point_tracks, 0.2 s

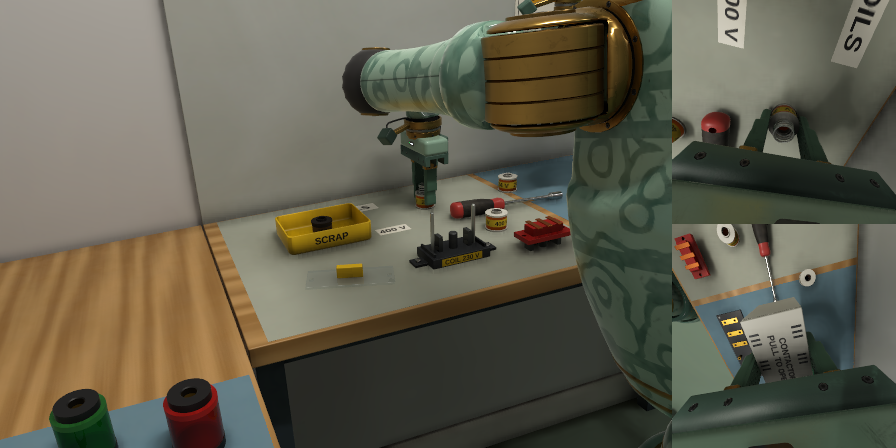R 424 -261 1098, 7 93 36, -32 -32 89, 54. L 173 -56 1170, 8 93 37, -32 -33 89, 36. Base. Camera 1220, -8 -92 -37
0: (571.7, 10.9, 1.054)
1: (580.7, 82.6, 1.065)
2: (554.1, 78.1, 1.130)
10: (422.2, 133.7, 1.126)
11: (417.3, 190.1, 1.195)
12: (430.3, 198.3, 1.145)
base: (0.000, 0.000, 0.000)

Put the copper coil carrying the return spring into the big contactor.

0: (571.8, 10.6, 1.054)
1: (578.8, 82.0, 1.069)
2: (555.9, 78.1, 1.126)
10: (422.3, 132.0, 1.125)
11: (417.9, 188.9, 1.192)
12: (429.8, 196.4, 1.146)
